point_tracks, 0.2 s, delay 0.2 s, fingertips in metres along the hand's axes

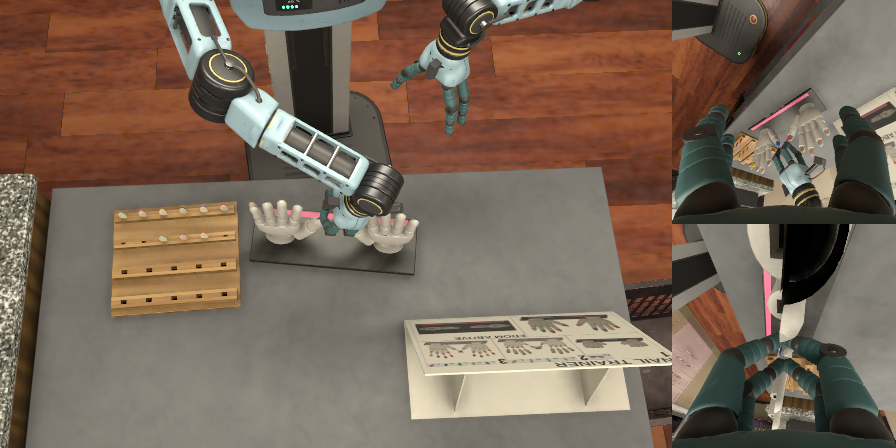R -4 -13 1398, -33 20 92, 0 98 -21, 0, tips 17 -4 128, 19 2 130, -19 5 130, -19 -5 131. L 170 -225 1337, -18 52 84, 71 66 -26, 112, tips 18 66 131, 19 -66 131, -19 -66 131, -19 66 131. Base. Camera 1445, 0 -36 -93
0: (355.5, 202.2, 1.287)
1: (333.0, 211.0, 1.400)
2: (333.0, 221.3, 1.396)
3 thumb: (0.017, -0.004, 0.128)
4 index: (0.019, 0.002, 0.130)
5 middle: (-0.019, 0.005, 0.130)
6 ring: (-0.019, -0.005, 0.131)
10: (448.7, 52.9, 1.237)
11: (455.1, 122.3, 1.321)
12: (401.8, 77.7, 1.354)
13 thumb: (0.018, 0.066, 0.131)
14 index: (0.019, -0.066, 0.131)
15 middle: (-0.019, -0.066, 0.131)
16 ring: (-0.019, 0.066, 0.131)
base: (0.000, 0.000, 0.000)

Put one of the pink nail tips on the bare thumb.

0: (357.6, 204.1, 1.294)
1: (334.9, 212.6, 1.407)
2: (334.9, 222.8, 1.403)
3 thumb: (0.019, 0.016, 0.116)
4 index: (0.019, -0.030, 0.103)
5 middle: (-0.019, -0.030, 0.103)
6 ring: (-0.019, 0.030, 0.103)
10: (450.0, 54.3, 1.237)
11: (456.3, 123.6, 1.321)
12: (403.0, 78.9, 1.354)
